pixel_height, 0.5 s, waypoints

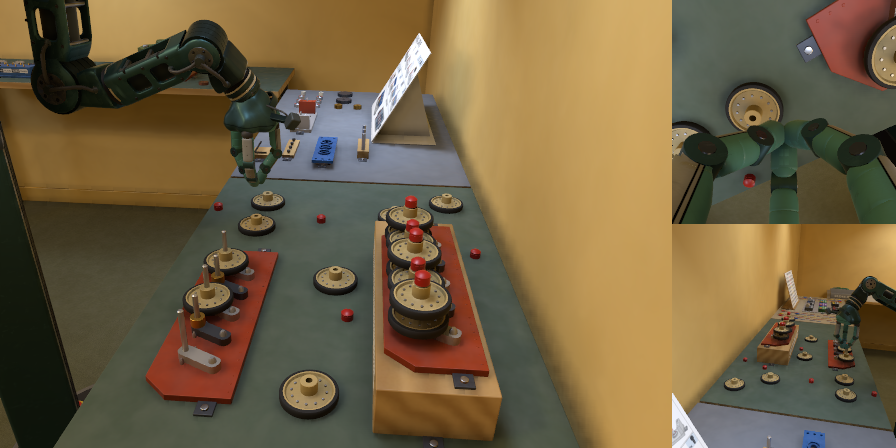R -141 365 894, 0 100 0, -90 0 -43, 0, tips 0 -8 153, 7 4 153, -7 4 153. Base. Camera 500, 1 46 89, 100 -2 0

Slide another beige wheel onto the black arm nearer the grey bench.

R260167121500484500531t500483500i514509499m486509499
